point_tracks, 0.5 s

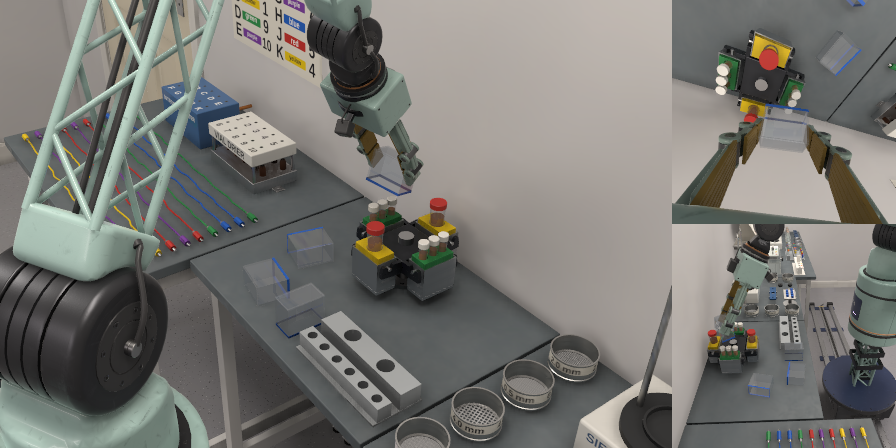R 104 -113 1441, 27 49 83, -75 -43 50, 75. Camera 913, 1 -84 -54
0: (376.4, 123.1, 1.342)
1: (411.5, 172.2, 1.417)
2: (371.2, 152.1, 1.465)

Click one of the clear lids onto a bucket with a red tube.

0: (401.5, 146.8, 1.356)
1: (450.3, 185.7, 1.414)
2: (419.2, 166.7, 1.473)
